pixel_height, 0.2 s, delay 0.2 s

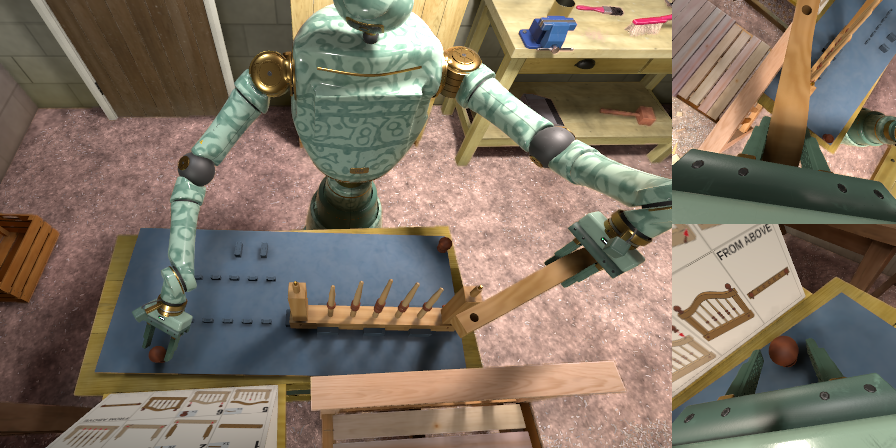R -420 999 197, -33 67 -67, -90 0 44, 60. L 470 651 283, -38 91 -18, -43 0 90, 37. Base. Camera 1064, 4 86 50, 100 -4 0

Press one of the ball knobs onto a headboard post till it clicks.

R155354053500500500500 L560270414500500500463 B500500500
